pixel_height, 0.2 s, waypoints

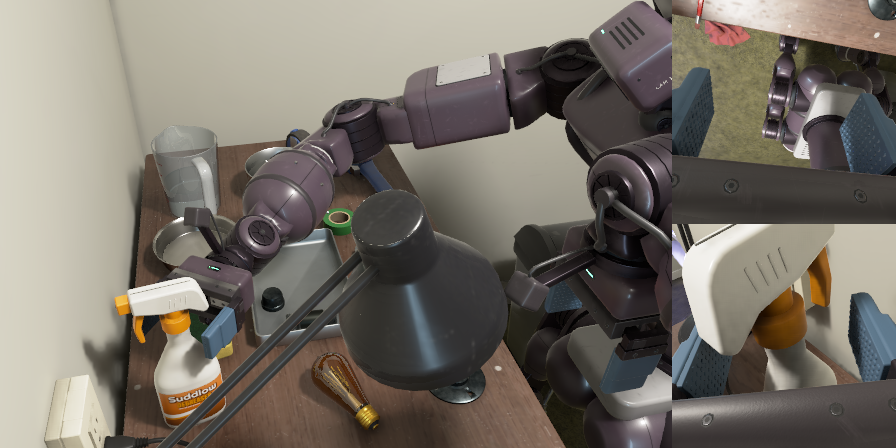R -190 527 508, -39 0 -92, -92 1 39, 86. L 246 433 407, 0 100 0, -21 0 98, 94. Camera 681, 0 59 81, 100 0 0

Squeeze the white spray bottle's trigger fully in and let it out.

R176329154500500500500 L591335248
